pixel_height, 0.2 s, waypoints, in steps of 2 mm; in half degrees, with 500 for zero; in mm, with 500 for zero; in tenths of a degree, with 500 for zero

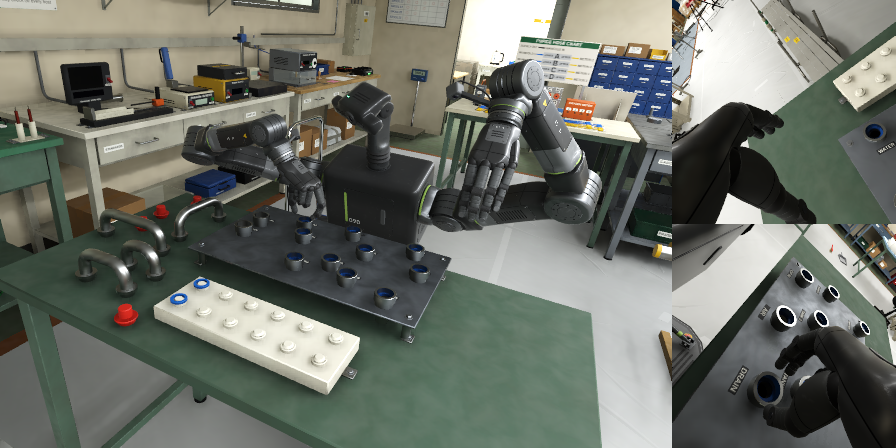R -43 460 1039, 0 100 0, 90 0 -43, 42, tips 15 18 124, 24 75 125, 7 76 126, -10 41 58, -21 39 54. L 267 276 725, 0 100 0, 44 0 90, 96, tips 15 12 123, 21 -106 124, 4 -106 125, -13 -107 122, -28 -104 102. Base. Camera 1411, 4 43 90, 100 -8 0

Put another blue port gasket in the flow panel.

R295211480500506500501t500500500i500501500m500500499r500497504l500500502 L472200568 B500500500
